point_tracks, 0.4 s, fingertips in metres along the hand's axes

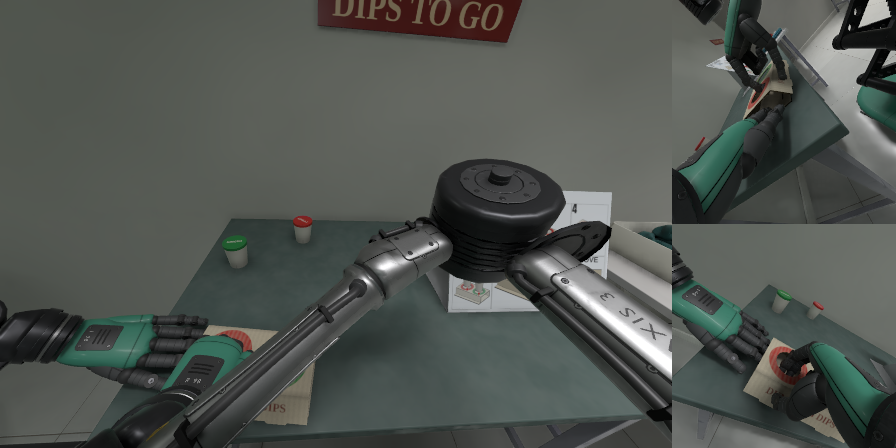R -175 226 311, -22 74 64, 6 -64 77, 25, tips 15 27 124, 23 68 125, 7 67 125, -10 40 63, -21 39 57. L -300 251 385, 12 73 68, -98 18 -2, 29, tips 55 -104 75, 27 -143 97, 5 -153 102, -19 -144 99, -40 -123 85. Base. Camera 1171, 6 -85 -53
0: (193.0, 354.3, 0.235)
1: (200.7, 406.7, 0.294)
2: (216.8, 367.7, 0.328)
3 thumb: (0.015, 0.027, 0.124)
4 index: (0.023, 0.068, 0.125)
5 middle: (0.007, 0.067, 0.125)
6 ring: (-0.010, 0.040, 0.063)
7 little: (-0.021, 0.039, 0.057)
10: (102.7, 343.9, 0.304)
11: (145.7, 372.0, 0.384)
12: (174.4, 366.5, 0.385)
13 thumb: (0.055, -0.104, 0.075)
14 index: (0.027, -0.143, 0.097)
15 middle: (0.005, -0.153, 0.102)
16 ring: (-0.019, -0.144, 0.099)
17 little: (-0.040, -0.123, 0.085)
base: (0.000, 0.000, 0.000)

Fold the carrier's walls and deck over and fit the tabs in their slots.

0: (203.8, 362.7, 0.235)
1: (206.7, 392.6, 0.308)
2: (216.0, 367.8, 0.329)
3 thumb: (0.016, 0.036, 0.122)
4 index: (0.023, 0.065, 0.124)
5 middle: (0.007, 0.065, 0.124)
6 ring: (-0.010, 0.042, 0.061)
7 little: (-0.021, 0.040, 0.055)
10: (108.0, 347.7, 0.308)
11: (149.5, 374.7, 0.388)
12: (169.9, 371.5, 0.389)
13 thumb: (0.056, -0.104, 0.075)
14 index: (0.031, -0.132, 0.108)
15 middle: (0.006, -0.143, 0.111)
16 ring: (-0.019, -0.146, 0.096)
